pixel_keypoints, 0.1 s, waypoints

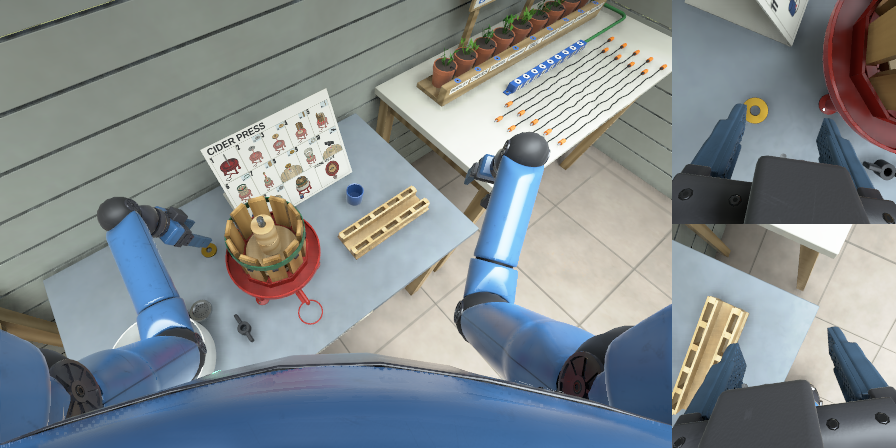R 383 -104 833, 13 14 98, 94 29 -16, 80. L -373 25 876, 31 19 93, 73 58 -36, 69. Base. Camera 949, 0 -48 -88

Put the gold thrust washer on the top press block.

R666417499629430499668445499 L337503593372535585352510577 B501500500
